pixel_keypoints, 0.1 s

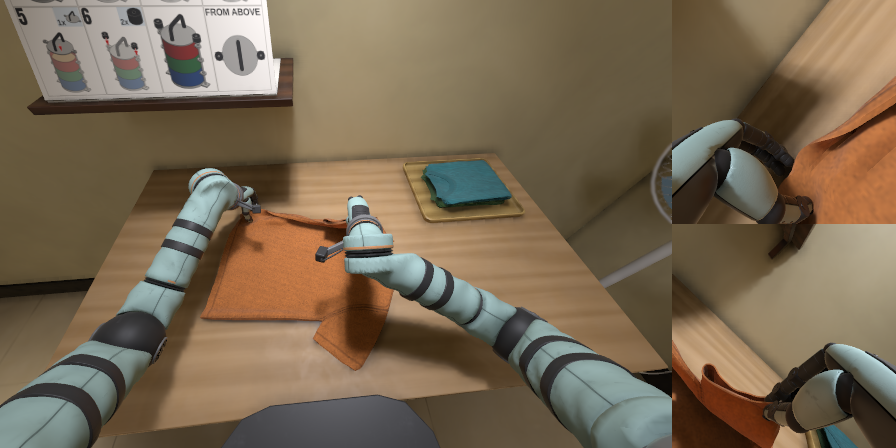R 40 -13 586, 0 21 98, 2 -98 21, 0, tips 14 33 105, 18 41 105, 4 40 106. L -236 -31 712, -1 63 78, -3 78 -63, 33, tips 13 -17 104, 18 -62 106, 4 -62 105. Base. Head -5 42. Camera 1333, 1 -63 -78

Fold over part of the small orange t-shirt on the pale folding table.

Rt500513496i499494497m500495497 L404434504415492507418475500t500500500i500500500m500500500 B500500500
